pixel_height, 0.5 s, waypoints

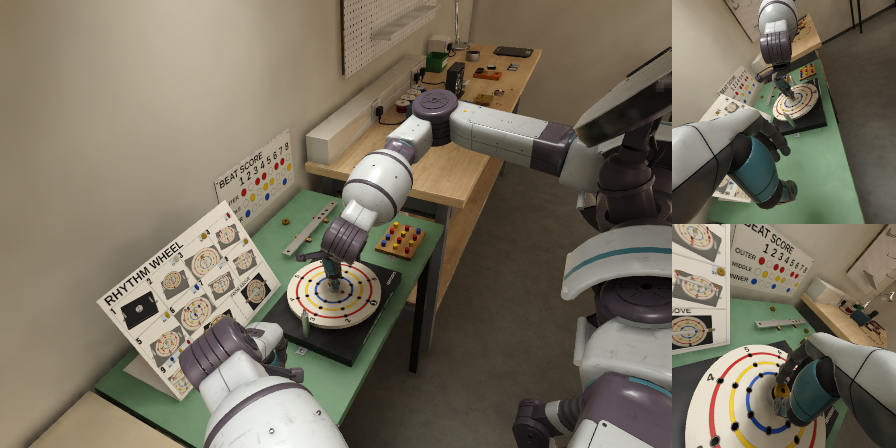R -34 821 865, 1 100 2, -9 -1 100, 20, tips 22 38 152, 34 80 154, 8 77 154. L -146 708 482, -1 100 0, -5 0 -100, 42, tips 22 -27 153, 34 -89 154, 9 -89 154. Base. Camera 923, -2 60 80, 100 4 0

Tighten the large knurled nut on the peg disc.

R333277102500499500516t499491501i499507500m500508500 L270378215t500500500i500500500m500499500 B500500500
